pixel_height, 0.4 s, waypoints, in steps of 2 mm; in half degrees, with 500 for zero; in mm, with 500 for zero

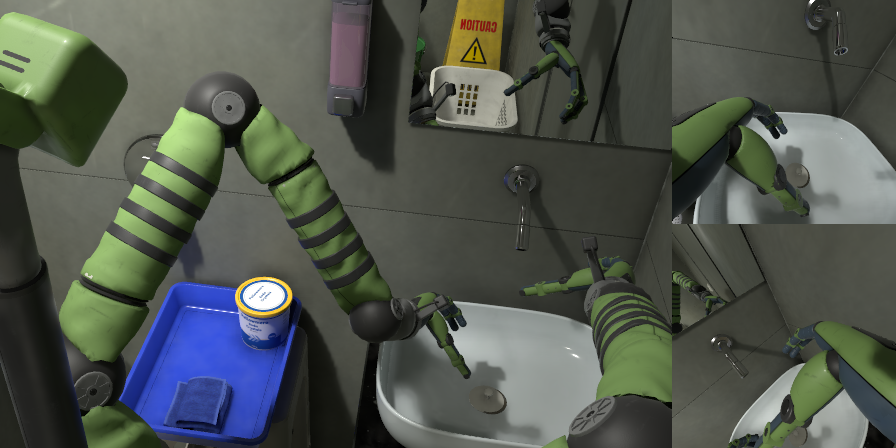R 378 759 904, -38 61 69, 89 3 46, 118, tips 15 -28 141, 23 110 144, 6 110 144. L 253 953 949, 65 76 -1, -2 0 -100, 97, tips 15 14 145, 23 -98 144, 7 -98 144. Camera 1877, 3 59 80, 100 -4 0

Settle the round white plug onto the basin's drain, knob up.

R562279559500500500500 L457343466500500500503t500503498i500500500m500500500
